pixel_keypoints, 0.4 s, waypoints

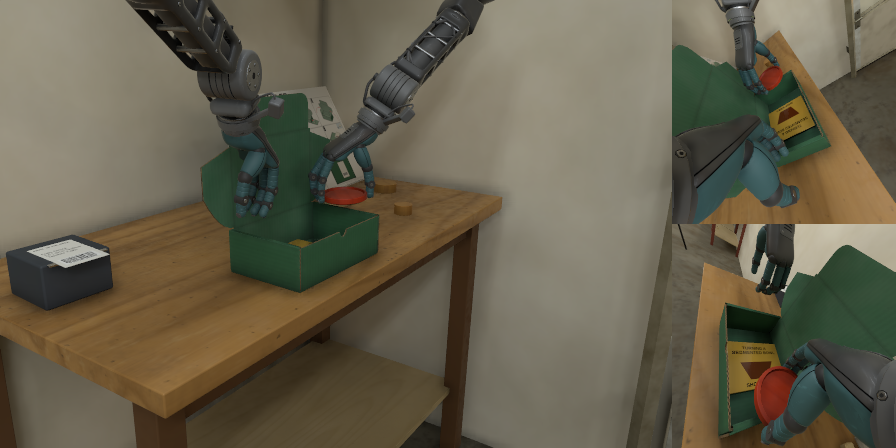R 18 -59 1209, 2 94 33, -97 10 -22, 84, tips 15 -2 124, 21 96 125, 4 97 125, -12 92 121. L -135 -24 992, -18 98 11, -36 4 -93, 45, tips 14 -16 124, 21 -76 125, 4 -77 126, -13 -77 121. Base. Camera 419, 1 -95 -30

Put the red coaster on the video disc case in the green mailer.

R473382442495474447450482434t500514501i500491501m500495500r500498500 L428366500405476498425476503t500500500i500499500m500500500r500501501 B500500500
